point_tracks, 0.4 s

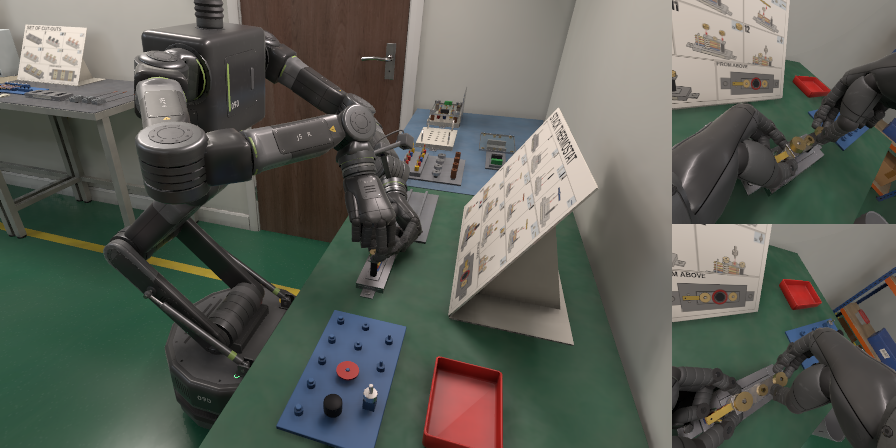R 73 48 769, 0 87 50, 31 48 -82, 13, tips 15 31 124, 24 58 125, 6 60 125, -10 40 60, -21 40 54. L 93 49 834, -55 75 -37, -78 -31 54, 5, tips 15 -32 124, 16 -61 125, 7 -44 65, -10 -42 57, -21 -41 52. Base. Camera 491, 1 -87 -50
0: (378.7, 189.8, 0.708)
1: (371.6, 245.0, 0.782)
2: (378.7, 254.6, 0.755)
3: (0.015, 0.031, 0.124)
4: (0.024, 0.058, 0.125)
5: (0.006, 0.060, 0.125)
6: (-0.010, 0.040, 0.060)
7: (-0.021, 0.040, 0.054)
10: (411.9, 203.6, 0.879)
11: (377.0, 245.9, 0.841)
12: (387.8, 250.4, 0.828)
13: (0.015, -0.032, 0.124)
14: (0.016, -0.061, 0.125)
15: (0.007, -0.044, 0.065)
16: (-0.010, -0.042, 0.057)
17: (-0.021, -0.041, 0.052)
base: (0.000, 0.000, 0.000)

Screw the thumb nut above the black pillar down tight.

0: (379.0, 187.9, 0.706)
1: (366.9, 244.0, 0.778)
2: (383.5, 252.4, 0.755)
3: (0.014, 0.028, 0.124)
4: (0.024, 0.062, 0.126)
5: (0.006, 0.062, 0.125)
7: (-0.021, 0.040, 0.055)
10: (412.3, 203.4, 0.878)
11: (378.3, 246.2, 0.840)
12: (386.9, 249.7, 0.829)
13: (0.016, -0.041, 0.122)
14: (0.016, -0.055, 0.123)
16: (-0.010, -0.043, 0.057)
